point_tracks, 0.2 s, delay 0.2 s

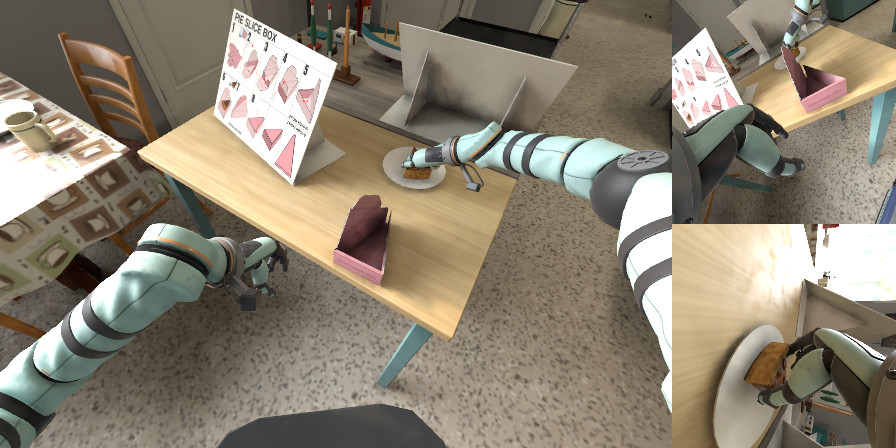R 212 -150 772, 4 0 100, -100 -7 4, 38, tips 13 4 105, 13 74 106, 5 37 63. L -97 91 498, 21 67 71, -30 74 -61, 22, tips 13 -15 105, 13 -63 105, 5 -37 62. Base. Head -6 45. Camera 556, 1 -61 -79
0: (429.7, 154.5, 0.652)
1: (428.0, 165.8, 0.771)
2: (405.4, 164.3, 0.773)
3: (0.013, 0.004, 0.105)
4: (0.013, 0.074, 0.106)
5: (0.005, 0.037, 0.063)
10: (246.8, 230.5, 0.413)
11: (271.4, 288.4, 0.485)
12: (282.0, 267.0, 0.511)
13: (0.013, -0.015, 0.105)
14: (0.013, -0.063, 0.105)
15: (0.005, -0.037, 0.062)
base: (0.000, 0.000, 0.000)
head: (-0.105, 0.784)

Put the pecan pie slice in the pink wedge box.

0: (428.9, 155.8, 0.657)
1: (427.0, 166.4, 0.775)
2: (406.0, 165.2, 0.778)
3: (0.013, 0.008, 0.105)
4: (0.013, 0.070, 0.106)
5: (0.005, 0.037, 0.062)
10: (246.5, 230.9, 0.412)
11: (271.3, 288.7, 0.484)
12: (281.9, 267.4, 0.510)
15: (0.005, -0.037, 0.063)
